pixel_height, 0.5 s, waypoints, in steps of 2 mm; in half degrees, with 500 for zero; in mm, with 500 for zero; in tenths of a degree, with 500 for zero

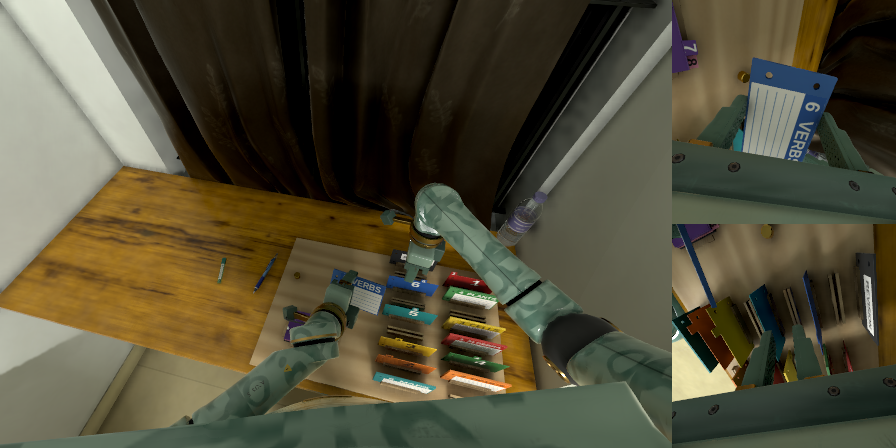R 174 623 325, -6 99 -15, 31 16 94, 20. L 29 647 290, 31 62 72, 21 -79 58, 76. Base. Camera 1541, 0 80 60, 100 0 0

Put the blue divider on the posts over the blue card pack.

R425273436517489495500 L332302435459494514497
